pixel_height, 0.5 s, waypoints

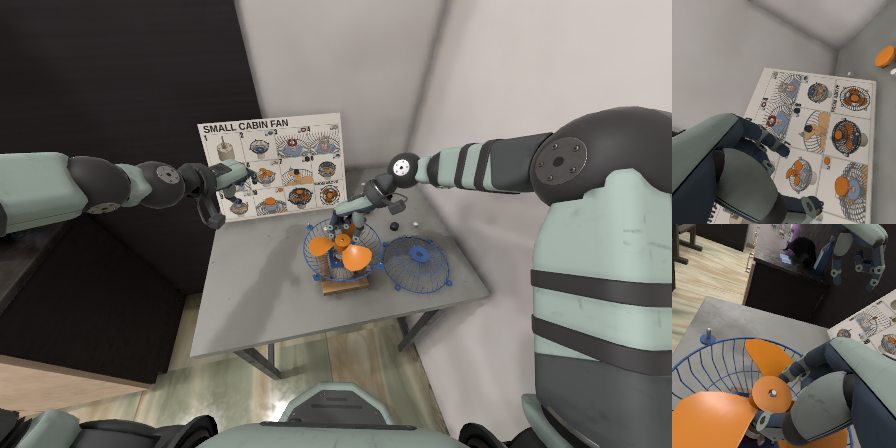R 16 413 317, -15 90 -42, -96 -2 28, 18, tips 13 18 104, 13 59 105, 5 38 52, -8 37 47. L -213 348 413, 0 91 41, -52 35 -78, 31, tips 13 -9 104, 13 -69 105, 5 -37 62, -8 -34 56. Base. Camera 559, 0 75 66, 100 0 0

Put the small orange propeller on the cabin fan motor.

R342240141500500500485t502518495i502483495m500500500r500500500 L245190212500500500501t499501500m500500500r500500500 B500500500
